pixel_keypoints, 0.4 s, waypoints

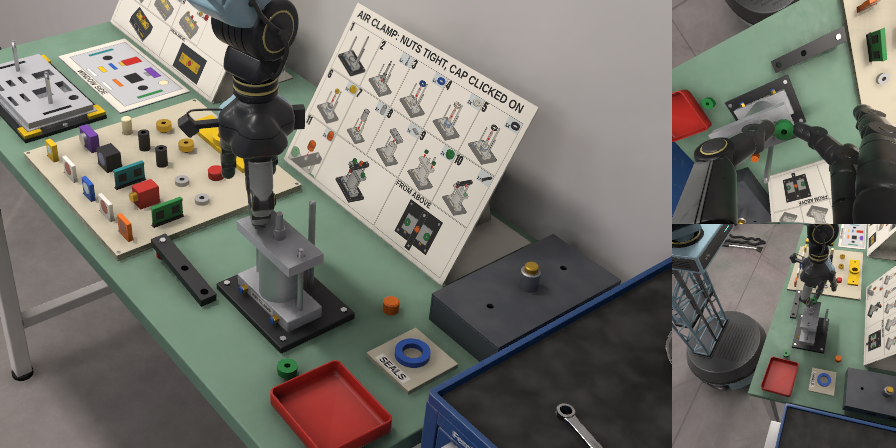R -111 -29 1421, -4 80 59, -19 -59 79, 23, tips 0 -24 175, 30 98 176, 0 22 178, -30 97 176. Base. Camera 981, 4 -80 -60

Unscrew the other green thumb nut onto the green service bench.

R421360501414481500429455501t500499499i500500500m500501499r500500500 B500500500
